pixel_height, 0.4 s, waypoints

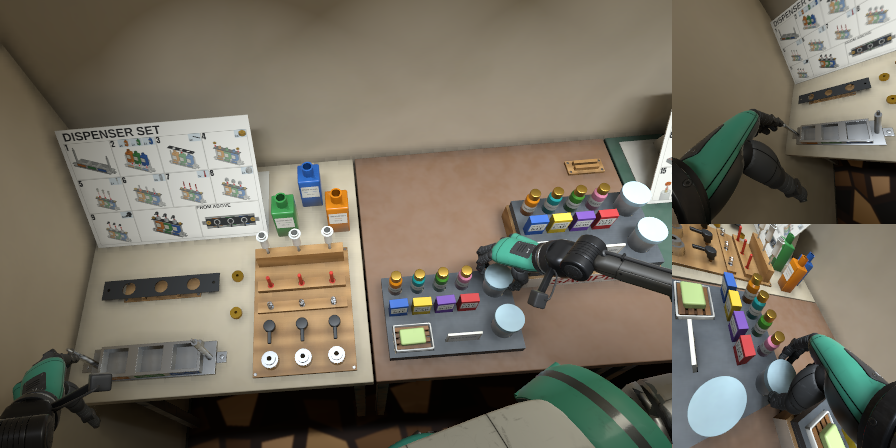R 284 968 421, 0 100 -2, -75 1 66, 51, tips 15 14 124, 24 80 126, 6 81 125, -10 43 56, -22 42 51. L -465 815 170, 0 100 1, 55 1 -83, 96, tips 15 12 123, 21 -106 124, 4 -106 125, -13 -107 122, -28 -104 102. Base. Camera 1056, -5 87 50, 100 6 0

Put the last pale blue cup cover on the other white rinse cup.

R498275087500500500501t500499500i500501500m500501500r500500500l500500500 L081389241
